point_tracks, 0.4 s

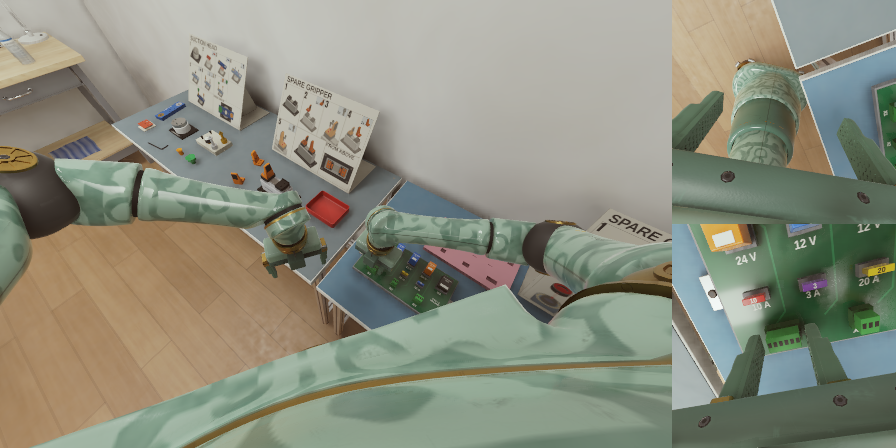R 109 121 702, 0 56 83, 78 51 -35, 40. L -90 101 588, 0 56 83, 95 -25 17, 110. Base. Camera 700, 0 -56 -83
0: (378.4, 244.4, 0.603)
1: (363.8, 258.6, 0.713)
2: (381.2, 270.4, 0.691)
10: (290.5, 239.7, 0.489)
11: (323.6, 257.4, 0.599)
12: (271.4, 272.0, 0.577)
base: (0.000, 0.000, 0.000)

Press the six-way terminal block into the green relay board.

0: (386.0, 234.1, 0.560)
1: (364.8, 247.9, 0.675)
2: (392.7, 266.5, 0.644)
10: (290.6, 239.8, 0.489)
11: (323.7, 257.4, 0.599)
12: (271.4, 272.1, 0.577)
